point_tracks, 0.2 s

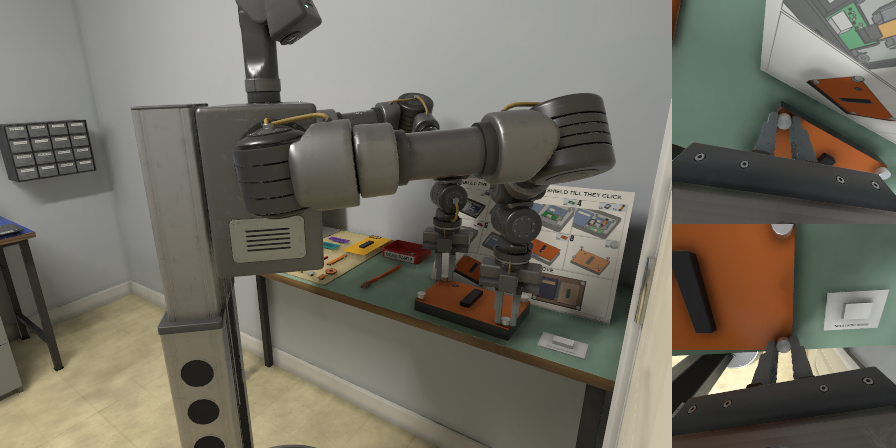R 353 194 850, 4 95 30, 89 11 -45, 18. L 282 131 1061, 4 95 29, 93 8 -37, 18. Base. Camera 1299, -4 -95 -30
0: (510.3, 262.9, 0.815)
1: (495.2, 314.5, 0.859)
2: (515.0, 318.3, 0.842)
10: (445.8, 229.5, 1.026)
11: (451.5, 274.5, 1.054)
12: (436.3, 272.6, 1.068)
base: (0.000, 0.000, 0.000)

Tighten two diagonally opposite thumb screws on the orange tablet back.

0: (510.6, 262.8, 0.816)
1: (501.0, 314.2, 0.860)
2: (509.5, 318.3, 0.843)
10: (446.1, 229.6, 1.025)
11: (447.2, 274.8, 1.053)
12: (440.8, 272.4, 1.069)
